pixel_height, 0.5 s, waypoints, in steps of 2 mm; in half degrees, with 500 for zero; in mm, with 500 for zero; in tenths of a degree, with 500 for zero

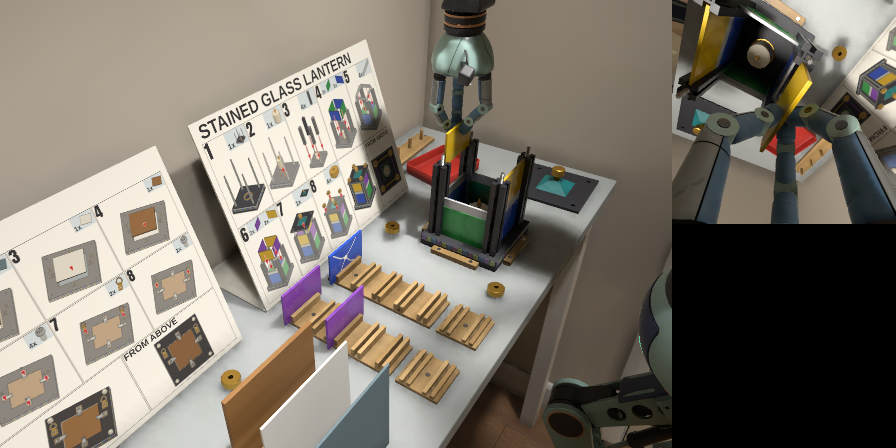R 184 411 843, 3 100 -2, -80 3 60, 1, tips 0 -9 146, 6 5 145, -5 5 146. Base. Camera 1396, -2 58 81, 100 3 0

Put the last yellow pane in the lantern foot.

R456134483500500500501t499515492i484490489m514491491 B500500500
